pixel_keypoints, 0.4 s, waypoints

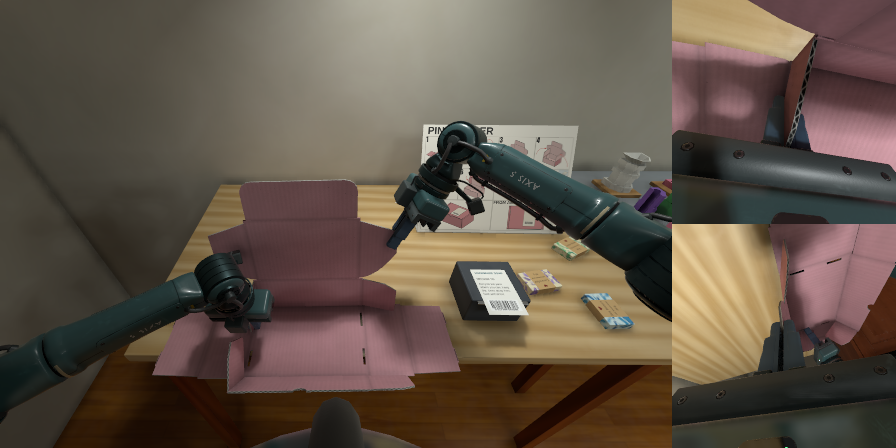R 110 32 564, -43 76 48, 2 54 -84, 2. L -173 209 618, 3 60 80, 100 0 -3, 3. Base. Head 0 40. Camera 574, 0 -77 -64

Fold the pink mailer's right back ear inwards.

R577431577547510532552516544 L404616516423651510415651510 B500500500 E504500
